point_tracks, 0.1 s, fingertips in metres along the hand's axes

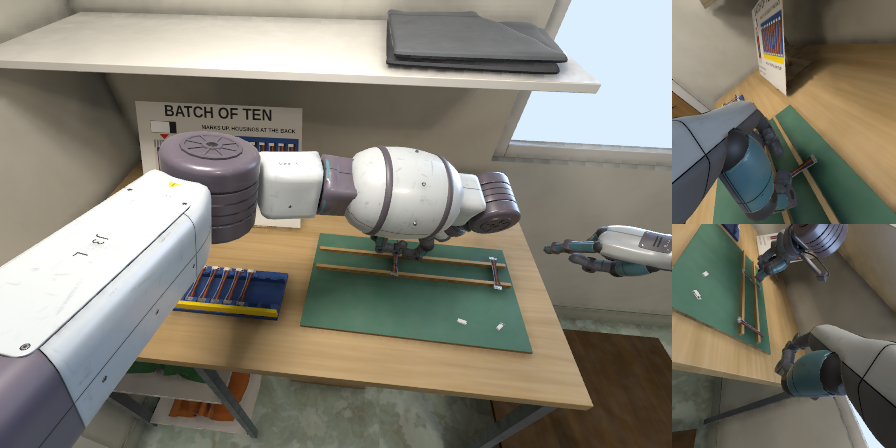R 532 81 677, 10 34 94, -80 -53 28, 0, tips 44 96 117, 40 136 150, 8 49 80. L 138 69 747, -9 67 74, 96 25 -12, 9, tips 24 -37 133, 26 -79 135, 9 -54 93. Base. Head 0 46. Camera 631, 0 -70 -72
0: (634.1, 246.1, 0.564)
1: (594.9, 264.5, 0.674)
2: (585.1, 259.1, 0.680)
3 thumb: (0.044, 0.096, 0.117)
4 index: (0.040, 0.136, 0.150)
5 middle: (0.008, 0.049, 0.080)
10: (407.9, 217.5, 0.658)
11: (401.1, 254.9, 0.745)
12: (388.6, 251.5, 0.748)
13 thumb: (0.024, -0.037, 0.133)
14 index: (0.026, -0.079, 0.135)
15 middle: (0.009, -0.054, 0.093)
base: (0.000, 0.000, 0.000)
head: (-0.001, 0.798)

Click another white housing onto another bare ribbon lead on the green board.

0: (634.1, 246.1, 0.564)
1: (594.8, 264.6, 0.674)
2: (585.1, 259.1, 0.679)
3 thumb: (0.045, 0.096, 0.118)
10: (406.8, 216.8, 0.657)
11: (401.1, 254.5, 0.743)
12: (388.5, 251.1, 0.748)
15 middle: (0.008, -0.054, 0.093)
